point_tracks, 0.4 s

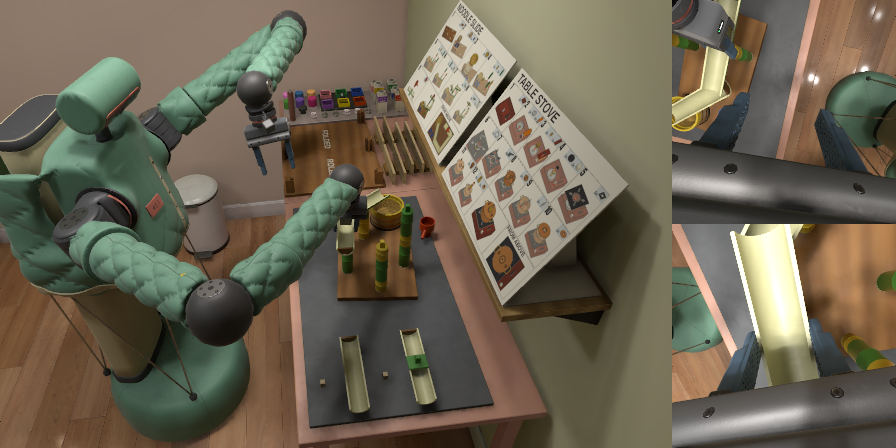R 27 8 1427, 0 55 84, 100 1 -1, 47. L -153 -151 1335, 22 86 45, -97 22 6, 66. Camera 1155, -4 -75 -66
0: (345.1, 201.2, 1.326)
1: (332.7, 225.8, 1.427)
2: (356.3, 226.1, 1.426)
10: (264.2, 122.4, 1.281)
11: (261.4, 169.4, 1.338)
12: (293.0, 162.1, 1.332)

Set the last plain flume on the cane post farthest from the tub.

0: (345.2, 202.0, 1.328)
1: (329.8, 226.6, 1.430)
2: (360.1, 226.8, 1.428)
10: (264.5, 122.6, 1.281)
11: (261.7, 169.6, 1.338)
12: (293.3, 162.3, 1.332)
